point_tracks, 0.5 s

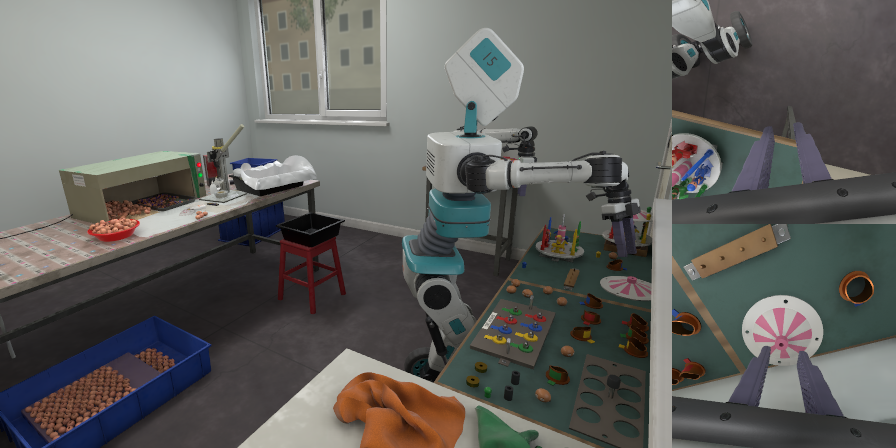R 956 91 1355, 18 98 5, 89 -18 41, 38. L 836 -142 1856, 4 95 32, 23 -32 92, 29. Base. Camera 1448, -4 -94 -33
0: (620.7, 214.7, 1.349)
1: (620.6, 252.5, 1.343)
2: (631.3, 248.8, 1.367)
10: (523.5, 165.0, 1.818)
11: (519.6, 190.1, 1.879)
12: (521.6, 192.8, 1.834)
base: (0.000, 0.000, 0.000)

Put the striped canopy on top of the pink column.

0: (624.9, 228.0, 1.325)
1: (633.0, 266.2, 1.315)
2: (634.7, 259.9, 1.357)
10: (523.5, 165.0, 1.818)
11: (519.6, 190.0, 1.879)
12: (521.6, 192.7, 1.834)
